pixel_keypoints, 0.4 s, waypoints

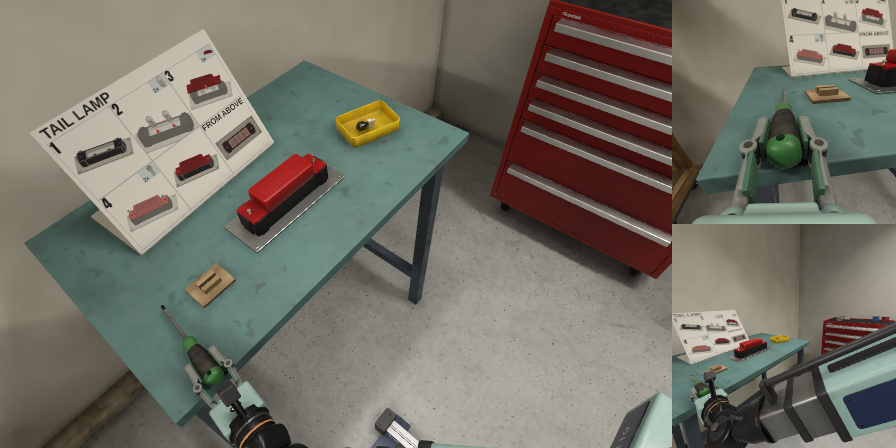R -221 238 740, -66 -51 55, 74 -55 38, 33. Base. Camera 733, -7 -62 -78

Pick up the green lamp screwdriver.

R401713444358661477377639471 B500500500
